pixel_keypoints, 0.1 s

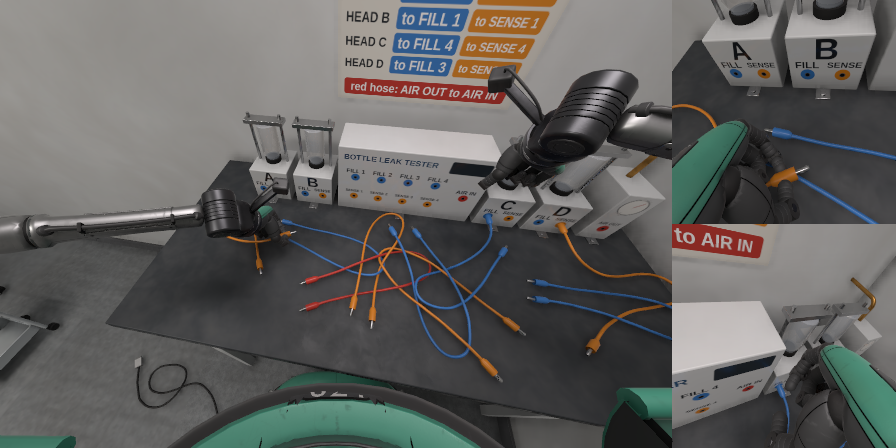R 305 -84 452, -15 43 89, 82 -44 36, 13, tips 18 27 107, 17 67 108, 7 43 74, -10 40 66, -21 40 59. L -124 35 575, 42 61 67, 34 58 -74, 1, tips 18 -35 106, 19 -57 107, 7 -45 63, -10 -43 56, -22 -42 50. Base. Head 0 47. Camera 1349, 0 -63 -78

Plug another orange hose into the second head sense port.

R713363501647440498659429503t500500500i500500500m500500500r500500500l500500500 L426473505459516521457513509t503478486i505520486m500500500r500499499l501501500 B500500500
